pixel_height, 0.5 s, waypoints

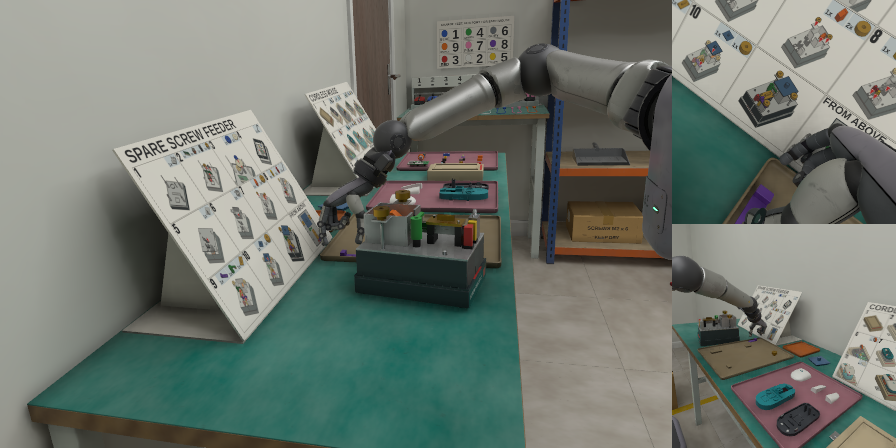R -9 330 948, -2 94 -35, -97 7 24, 32, tips 13 10 104, 13 73 105, 5 36 63, -8 34 55. Base. Camera 369, -2 30 95, 100 6 0

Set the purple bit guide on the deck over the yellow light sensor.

R342248018500499500486t500507500i500488500m500500500r499500500 B500500500
